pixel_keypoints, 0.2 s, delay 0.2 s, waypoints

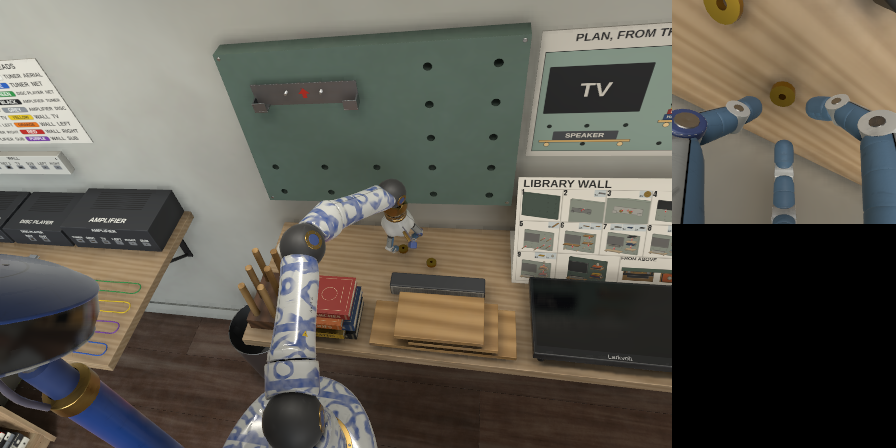R 194 46 1439, 21 50 84, -97 2 23, 42, tips 0 -29 147, 25 15 146, -25 14 147. Base. Camera 1186, -18 -66 -73

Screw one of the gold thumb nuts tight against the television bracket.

R560489511577521508553523507t500500500i500500500m500501500 B500500500
